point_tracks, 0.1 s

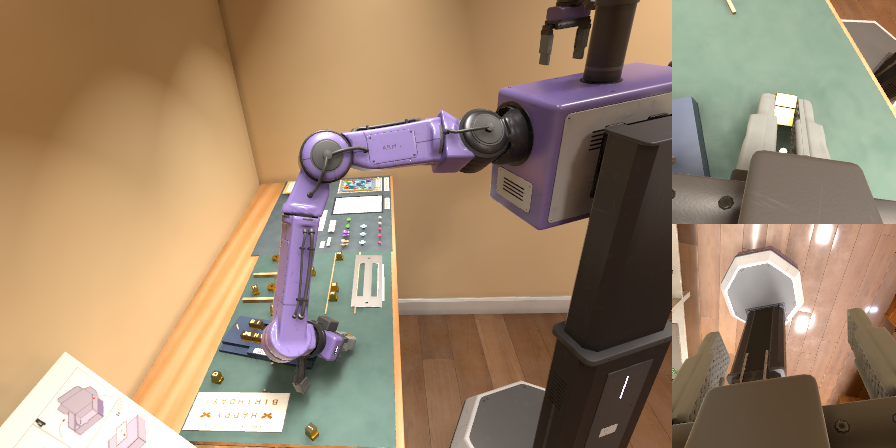R 602 -445 1089, 11 86 50, 96 -23 18, 94. L 22 262 916, 54 25 80, 76 25 -60, 15. Base. Camera 729, -11 -86 -50
0: (568.5, 5.3, 1.029)
1: (542.1, 59.3, 1.079)
2: (578.9, 52.6, 1.100)
10: (313.5, 338.5, 0.820)
11: (351.1, 343.3, 0.906)
12: (338.9, 336.6, 0.927)
base: (0.000, 0.000, 0.000)

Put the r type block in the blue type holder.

0: (568.8, 5.3, 1.030)
1: (542.3, 59.2, 1.080)
2: (579.1, 52.7, 1.100)
10: (312.8, 330.6, 0.811)
11: (348.0, 335.2, 0.900)
12: (340.9, 331.4, 0.913)
